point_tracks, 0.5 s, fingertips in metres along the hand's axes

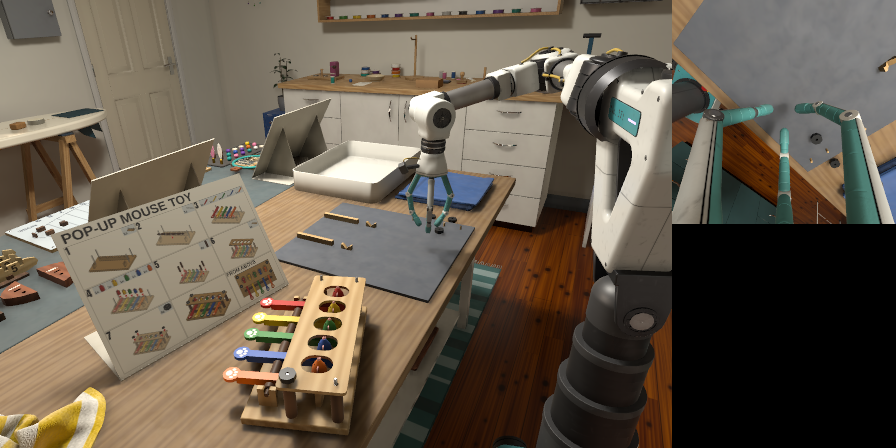R 247 2 1175, 3 90 43, 18 -43 88, 39, tips 0 -26 199, 23 13 200, -22 14 199. Base. Camera 612, -4 -90 -44
0: (429.8, 181.4, 1.123)
1: (427.2, 228.5, 1.149)
2: (427.1, 218.9, 1.201)
3 thumb: (0.000, -0.026, 0.199)
4 index: (0.023, 0.013, 0.200)
5 middle: (-0.022, 0.014, 0.199)
base: (0.000, 0.000, 0.000)

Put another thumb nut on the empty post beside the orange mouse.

0: (443.5, 179.0, 1.223)
1: (445.6, 222.1, 1.250)
2: (435.7, 213.8, 1.301)
4 index: (0.023, 0.013, 0.199)
